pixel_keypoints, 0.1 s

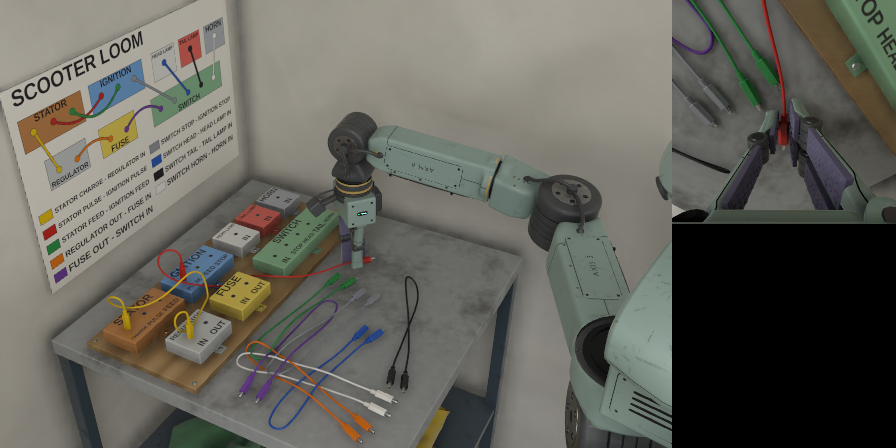R 35 60 1456, 3 83 56, -31 -53 79, 10. Base. Camera 892, -1 -83 -56

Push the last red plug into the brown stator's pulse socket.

R507443478505532483502522477 B500500500
